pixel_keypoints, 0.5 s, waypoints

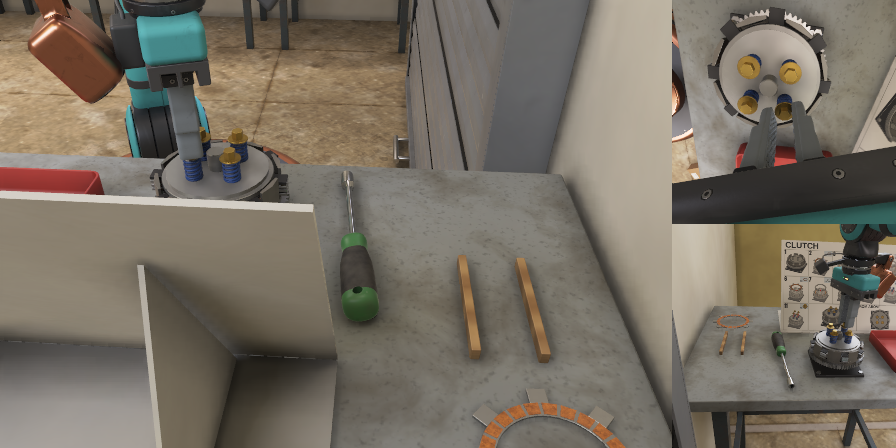R -136 -78 552, 0 80 61, 29 58 -76, 17. Camera 391, 0 -79 -61

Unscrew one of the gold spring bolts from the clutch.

R330174500357363491347381509
